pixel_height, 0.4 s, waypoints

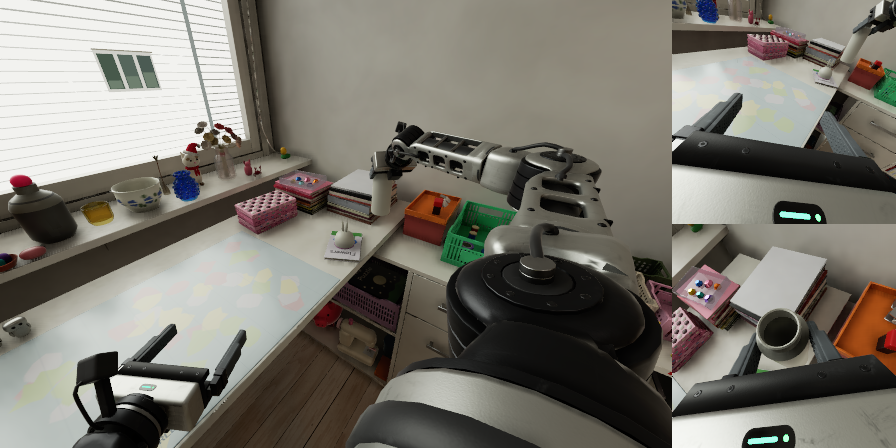R 147 267 748, -10 63 77, 99 0 13, 61. L -212 362 253, 9 21 97, 100 0 -9, 110. Camera 473, 0 51 86, 100 0 0

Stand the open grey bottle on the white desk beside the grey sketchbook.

R388185151503511500490 L203336110500500500500
